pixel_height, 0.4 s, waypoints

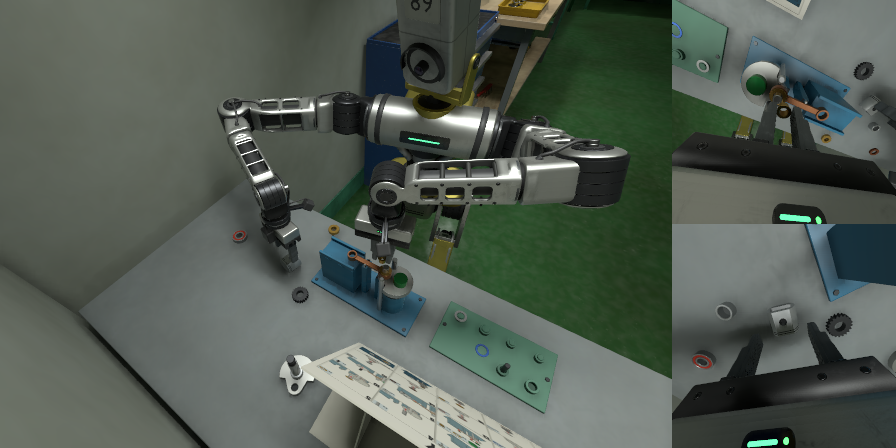R -174 684 519, 0 100 0, 65 0 -76, 63. L 71 568 407, 1 100 0, -93 0 37, 20. Base. Camera 764, -4 75 66, 100 5 0

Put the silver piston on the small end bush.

R285249080 L353239197500495501495 B500500500
